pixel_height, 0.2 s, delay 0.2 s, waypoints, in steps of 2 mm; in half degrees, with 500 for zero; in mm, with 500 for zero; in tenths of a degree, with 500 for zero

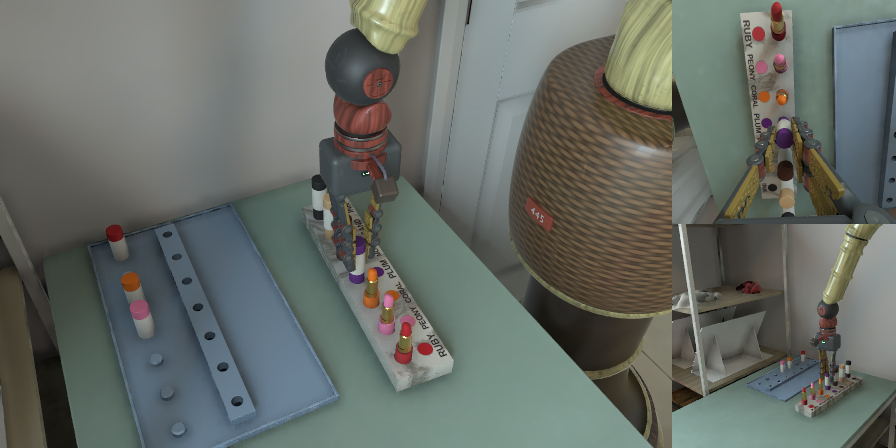R 28 610 629, 0 100 1, -93 0 -37, 21. Base. Camera 1480, 0 67 74, 100 0 0

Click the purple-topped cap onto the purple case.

R357247435500499500513 B500500500
